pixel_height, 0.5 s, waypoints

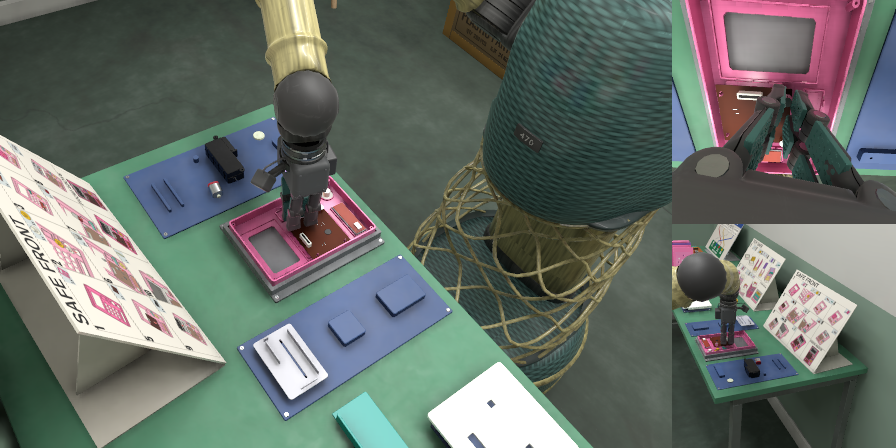R 5 759 625, 0 100 0, -38 0 93, 9. Camera 799, 7 78 62, 100 -8 0

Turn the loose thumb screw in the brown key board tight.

R297210042500434500515
